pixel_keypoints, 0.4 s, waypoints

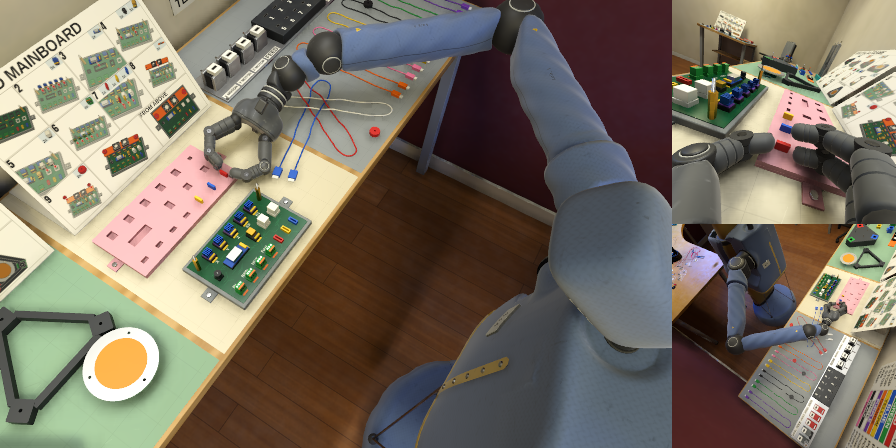R -235 -111 1053, -50 84 -22, -85 -52 -5, 19, tips 0 -22 159, 15 17 160, -15 21 160. Base. Camera 1618, 3 -52 -85

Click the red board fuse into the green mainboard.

R419350499t500501500i500501500m500499500 B500500500
